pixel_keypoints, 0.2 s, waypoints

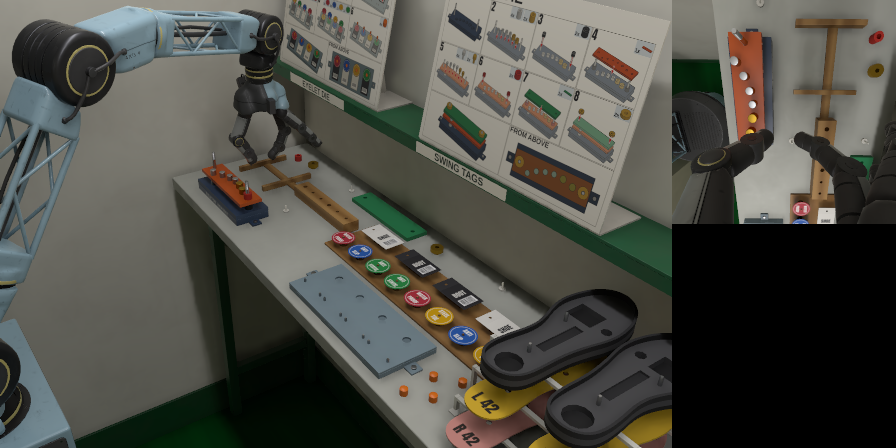R -168 -162 1568, -2 84 55, 87 -25 42, 27, tips 0 -26 176, 30 124 157, 0 24 178, -30 124 157. Base. Camera 783, -1 -86 -51

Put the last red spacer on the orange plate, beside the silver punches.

R431332528423402534445398527t500501500m500500500r500500500 B500500500
